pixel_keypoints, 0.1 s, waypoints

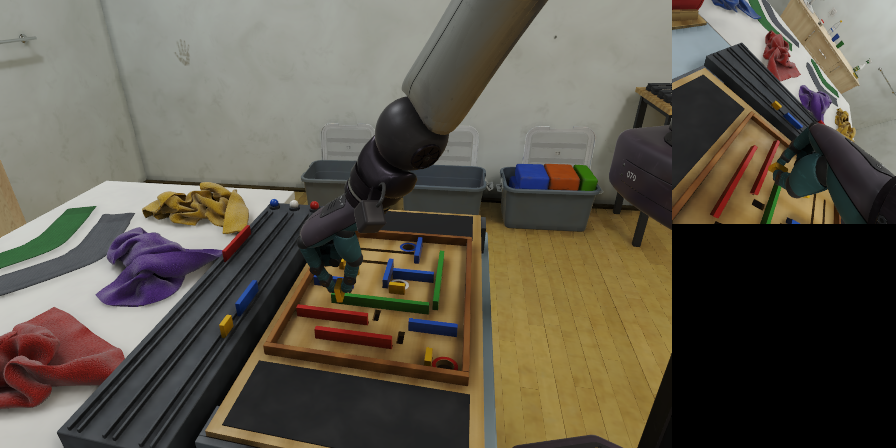R 2 81 617, 16 82 55, -95 -2 32, 0, tips 15 35 124, 17 55 126, 6 43 68, -10 41 61, -21 40 55. Base. Camera 481, -6 -89 -45

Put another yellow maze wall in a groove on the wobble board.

R539507441560615453545614455t502505499i500494498m500500500r500499501l500500500 B501501500
